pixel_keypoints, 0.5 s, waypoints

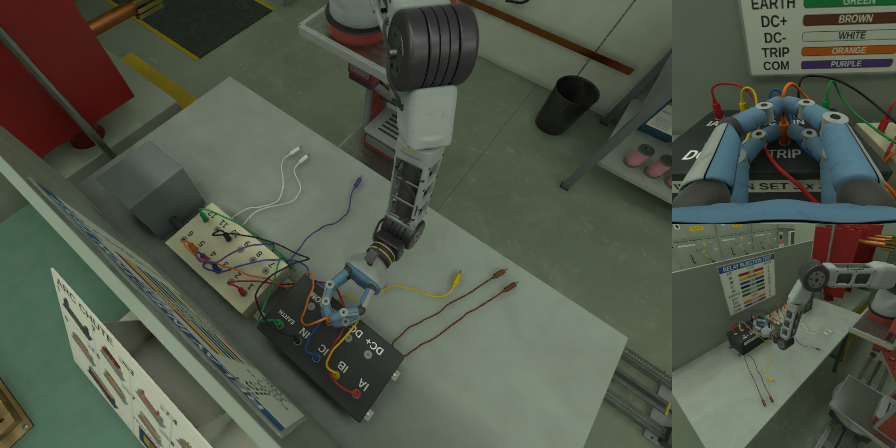R -8 181 674, -63 68 -36, -77 -57 28, 0, tips 19 -6 145, 18 4 145, -18 10 145, -18 -11 145. Base. Camera 830, 1 -45 -89

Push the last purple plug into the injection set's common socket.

R536557508513637501490608517t500477501i500523502m500518502r500483501
